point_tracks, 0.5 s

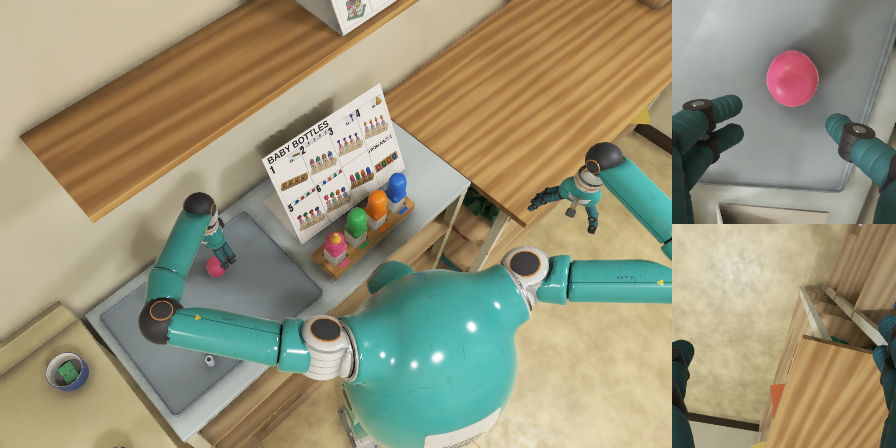R 555 -20 1368, -1 49 87, -88 -42 22, 126, tips 0 -75 146, 12 74 147, -12 74 147. L -320 78 1508, -1 50 87, -70 -62 35, 59, tips 0 39 146, 12 -37 146, -12 -37 146. Base. Camera 1453, 2 -49 -87
0: (581.1, 188.2, 1.264)
1: (590.8, 227.6, 1.352)
2: (533.0, 202.5, 1.385)
3: (0.000, -0.075, 0.146)
4: (0.012, 0.074, 0.147)
5: (-0.012, 0.074, 0.147)
10: (207.9, 230.2, 1.404)
11: (207.1, 242.6, 1.522)
12: (225.5, 261.3, 1.495)
13: (0.000, 0.039, 0.146)
14: (0.012, -0.037, 0.146)
15: (-0.012, -0.037, 0.146)
base: (0.000, 0.000, 0.000)

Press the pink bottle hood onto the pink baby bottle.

0: (581.1, 188.2, 1.264)
1: (590.9, 227.6, 1.352)
2: (533.1, 202.4, 1.385)
10: (202.2, 234.6, 1.415)
11: (201.7, 246.5, 1.533)
12: (219.9, 265.2, 1.506)
15: (-0.012, -0.038, 0.146)
